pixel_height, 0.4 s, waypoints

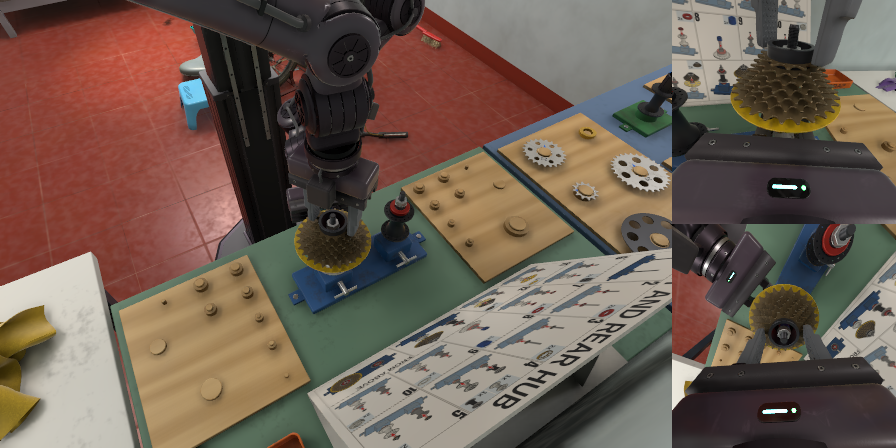R -3 468 366, 0 100 0, 90 0 -44, 54. L -4 554 368, 24 21 -95, -97 0 -25, 24. Base. Camera 653, 0 80 61, 100 0 0

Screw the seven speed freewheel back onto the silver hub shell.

R332218186500398500500 L332248099500500500477 B500500500
